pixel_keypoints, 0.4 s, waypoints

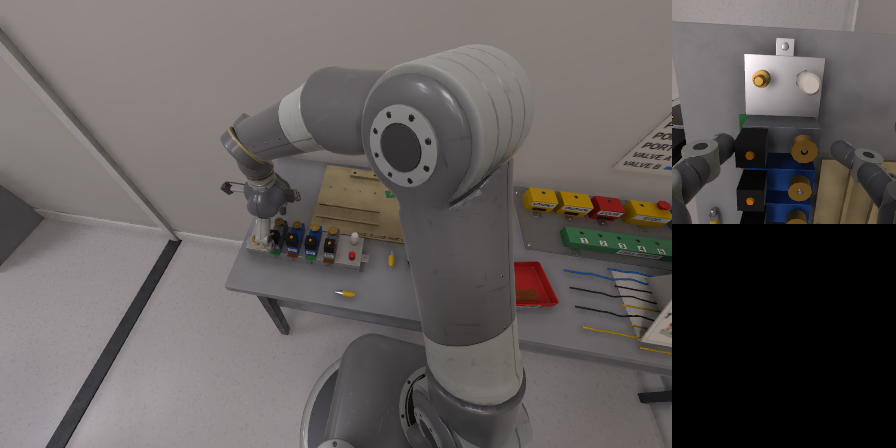R -159 4 758, 0 56 83, 18 -82 55, 90, tips 0 -58 176, 30 107 171, 0 55 178, -30 105 171. Camera 731, 0 -56 -83

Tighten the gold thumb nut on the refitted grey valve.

R431457498433528495446475501t500499500i500517487m500502500r500518487
